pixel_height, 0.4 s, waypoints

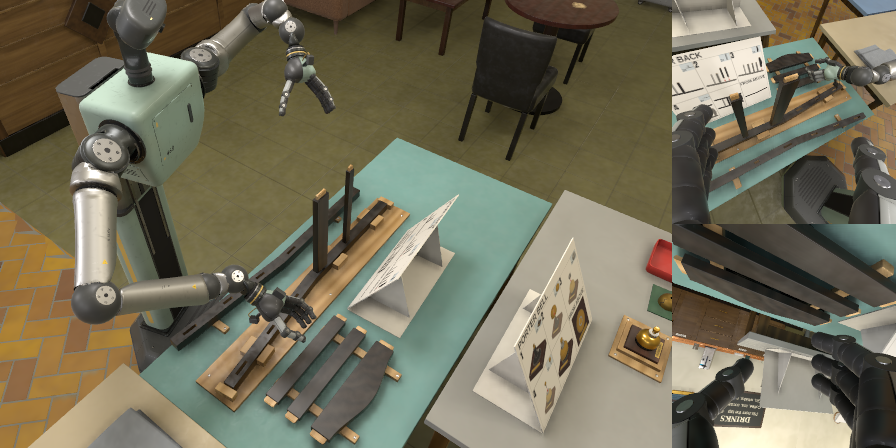R -57 1210 783, 80 53 -29, 16 28 95, 56, tips 0 -39 145, 23 34 146, 0 34 146, -23 34 146. L -65 848 1305, 20 68 -71, -92 -13 -38, 126, tips 0 76 145, 23 -74 147, 0 -74 147, -23 -74 147. Base. Camera 1375, 2 71 70, 100 -3 0

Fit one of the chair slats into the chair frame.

R305334128544562495501t500501500i500501500m500501500r500501500 L305108527500500500500 B500500500
